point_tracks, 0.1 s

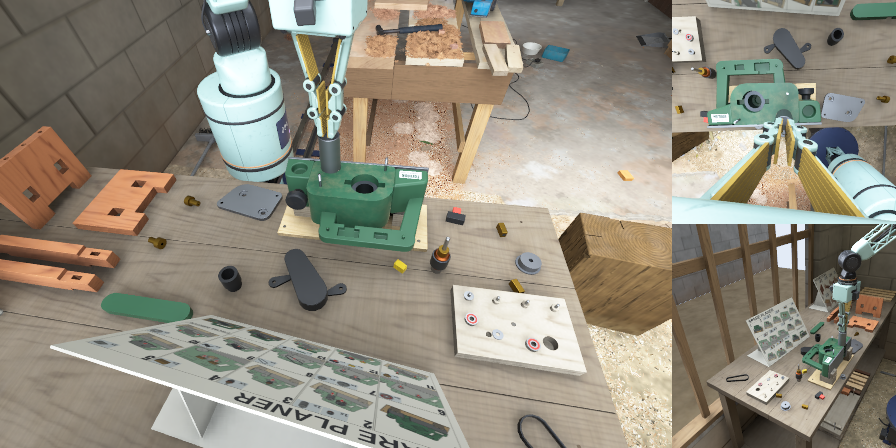R -15 -187 588, 4 64 77, -94 -23 24, 7. Camera 582, -4 -64 -77
0: (322.1, 53.4, 0.496)
1: (333.5, 122.6, 0.585)
2: (319.9, 120.3, 0.591)

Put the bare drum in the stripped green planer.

0: (322.6, 59.3, 0.503)
1: (332.0, 126.5, 0.593)
2: (322.0, 124.8, 0.598)
